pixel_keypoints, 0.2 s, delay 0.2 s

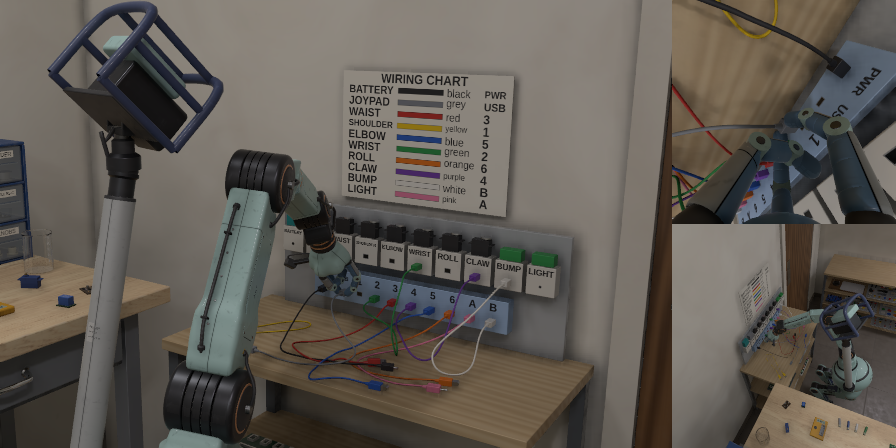R 13 157 1876, 27 74 61, 50 -65 57, 20, tips 0 28 101, 13 2 142, -14 3 143. Base. Camera 652, 1 -98 -22

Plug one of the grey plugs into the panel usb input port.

R492545503503605505508593501i483498490m519499491 B500500500
